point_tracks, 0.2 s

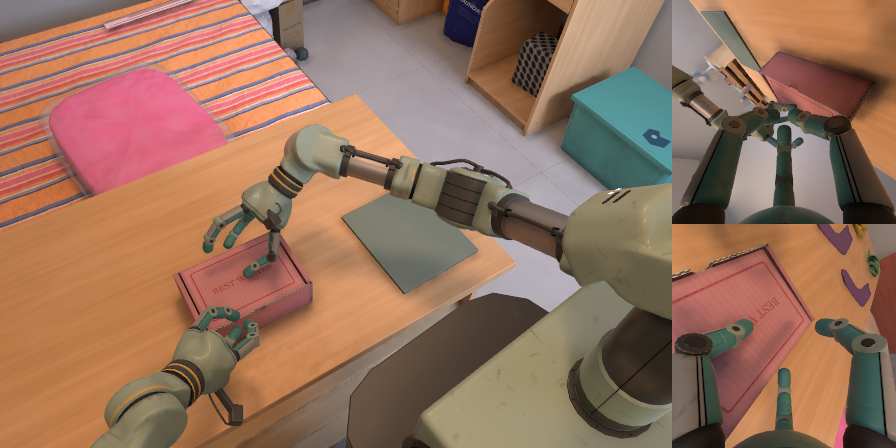R -191 52 1018, -63 76 17, -75 -65 15, 79, tips 0 -47 146, 41 24 147, -41 24 146. L -153 160 885, 31 -30 90, -40 82 41, 12, tips 0 14 147, 12 -7 147, -13 -7 147. Base. Camera 943, 2 -60 -80
0: (269.3, 200.7, 0.997)
1: (248.9, 269.9, 1.011)
2: (209.4, 233.8, 1.025)
3: (0.000, -0.047, 0.146)
4: (0.041, 0.024, 0.147)
5: (-0.041, 0.024, 0.146)
10: (196.9, 365.2, 0.777)
11: (234.0, 332.4, 0.892)
12: (240.8, 317.2, 0.879)
13: (0.000, 0.014, 0.147)
14: (0.012, -0.007, 0.147)
15: (-0.013, -0.007, 0.147)
base: (0.000, 0.000, 0.000)

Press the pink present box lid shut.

0: (269.7, 200.8, 0.998)
1: (250.1, 270.5, 1.012)
2: (209.2, 233.1, 1.027)
3: (0.000, -0.052, 0.147)
4: (0.043, 0.025, 0.147)
5: (-0.043, 0.025, 0.147)
10: (196.7, 365.0, 0.777)
11: (233.6, 332.5, 0.892)
12: (240.7, 316.7, 0.878)
13: (0.000, 0.016, 0.147)
14: (0.014, -0.008, 0.147)
15: (-0.014, -0.008, 0.147)
